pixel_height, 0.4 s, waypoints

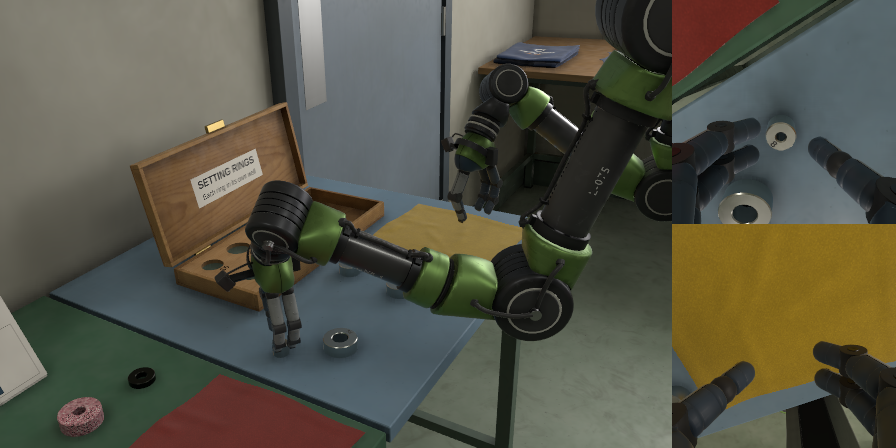R 235 541 1175, -1 100 0, 77 1 64, 44, tips 0 -31 145, 12 30 147, -12 31 147. L -120 586 859, 0 100 0, -37 0 93, 36, tips 0 27 146, 12 -26 147, -12 -26 147. Base. Camera 625, -2 43 90, 100 6 0

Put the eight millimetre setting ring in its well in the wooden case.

R488207083500496499499t500501500i500500500m500500500 L279340022500500500501t500500500i500500499m500500499 B500500500
